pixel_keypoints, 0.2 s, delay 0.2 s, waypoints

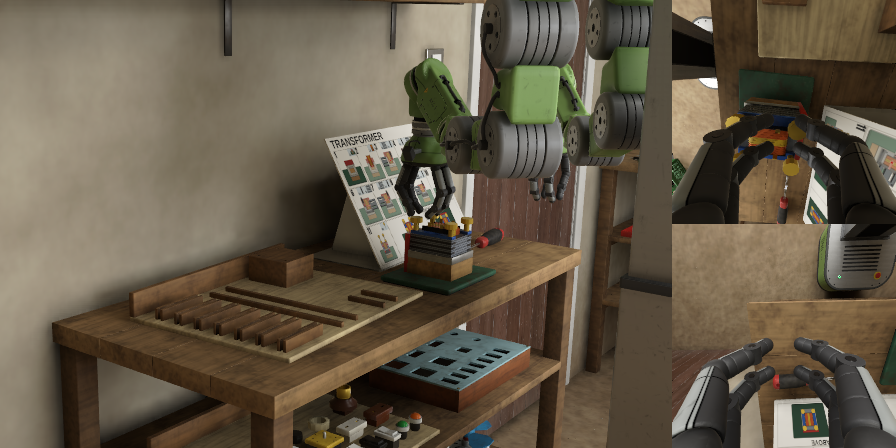R 480 -67 2136, -2 97 22, -59 17 -79, 22, tips 18 -19 147, 18 19 147, -18 19 147, -18 -19 146. L 176 -29 1890, -1 98 22, -85 -13 51, 22, tips 18 19 146, 18 -19 147, -18 -19 147, -18 19 147. Base. Camera 536, 2 -97 -22

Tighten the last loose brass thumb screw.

R713376500715452501706456498t500499500i500500500m500500500r500499500 L587387500575476495596477505t500500500i500500500m500500500r500500500 B500500500
